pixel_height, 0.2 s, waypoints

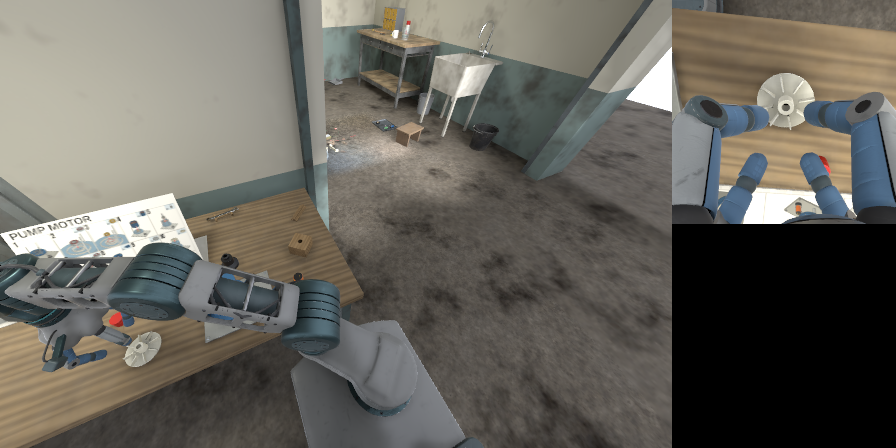R -559 609 169, 0 100 0, -96 0 27, 50, tips 0 -32 157, 38 0 157, 0 37 157, -37 0 157. Base. Camera 733, 0 74 67, 100 0 0

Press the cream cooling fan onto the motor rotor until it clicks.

R113336125500500501494t500502500i492500500m500495500r505500500 B500500500
